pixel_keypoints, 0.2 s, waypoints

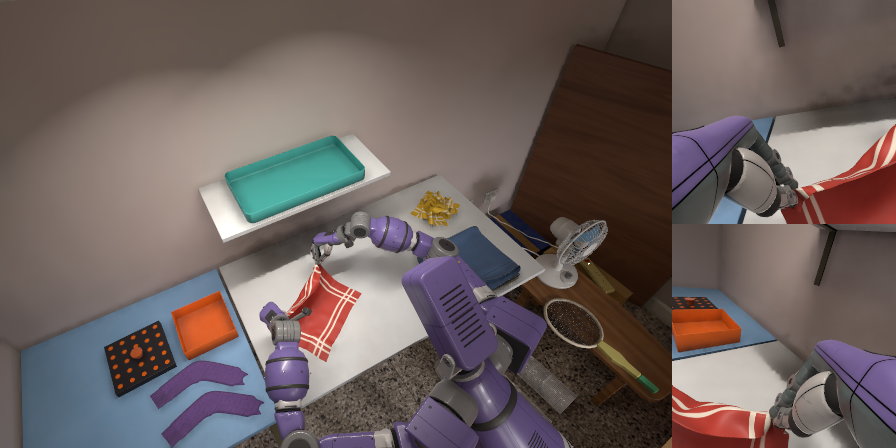R -64 132 1486, -24 83 50, -90 -38 20, 0, tips 13 42 124, 21 46 124, 5 51 126, -12 47 122. L -178 303 1352, 15 37 92, 77 54 -35, 0, tips 15 -39 125, 22 -50 126, 4 -47 125, -13 -47 122. Base. Camera 1329, -3 -67 -74

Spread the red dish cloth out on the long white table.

R485514512480556511475553511t508538478i497479488m500487493r500500500 L430628513443639512439634512t505460477i496525487m501511494 B500500500
